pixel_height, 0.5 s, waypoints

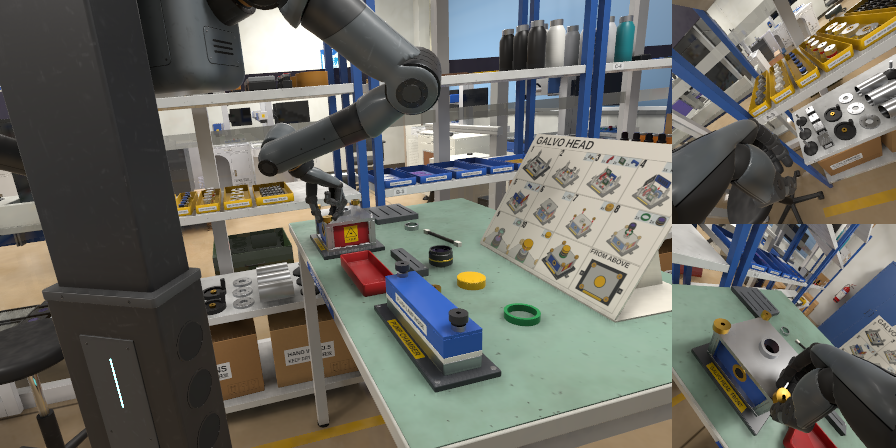R -48 268 1022, 0 100 -1, 88 0 48, 20, tips 17 29 124, 25 65 124, 6 66 125, -13 42 57. L -592 289 1116, 1 100 0, 46 -1 -89, 12, tips 16 -32 123, 25 -61 124, 6 -61 125, -13 -40 67. Base. Camera 377, -2 28 96, 100 8 0

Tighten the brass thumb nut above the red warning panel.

R325215109500400501505t500497500i500503501m500502500r500500499 L133229088t500500500i500500500m500500500r500500500 B500500500
